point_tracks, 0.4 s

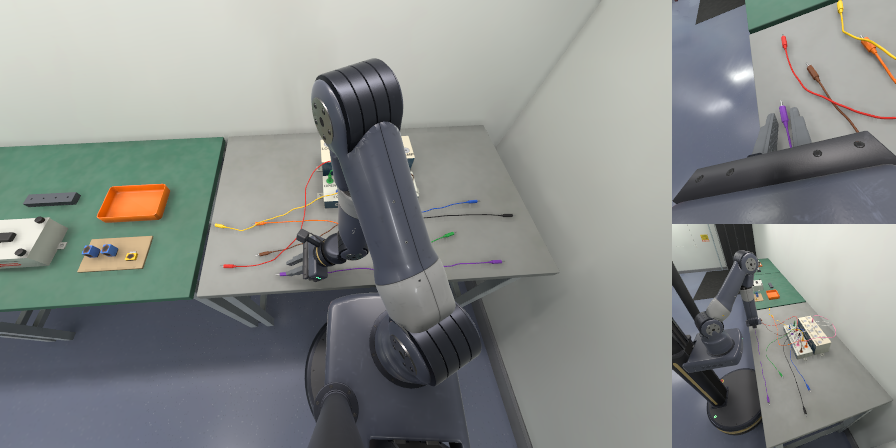R -127 125 729, -75 36 55, -6 -87 49, 20. Base. Camera 740, 0 -50 -87
0: (320.5, 254.5, 0.662)
1: (290.2, 273.7, 0.719)
2: (290.5, 260.3, 0.738)
base: (0.000, 0.000, 0.000)

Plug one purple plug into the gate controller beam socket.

0: (314.7, 260.2, 0.686)
1: (285.7, 278.3, 0.743)
2: (286.1, 265.2, 0.762)
